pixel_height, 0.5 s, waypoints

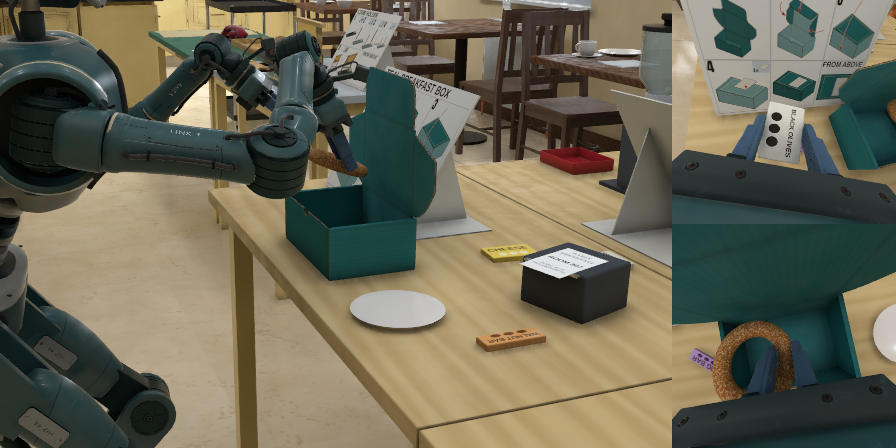R 20 373 1514, 39 91 14, 36 -1 -93, 21. L -88 356 1815, 76 65 0, 1 -1 -100, 47. Base. Camera 543, 0 31 95, 100 0 0

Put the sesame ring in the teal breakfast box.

R355204092501501501495 L292117187500500500496 B500500500
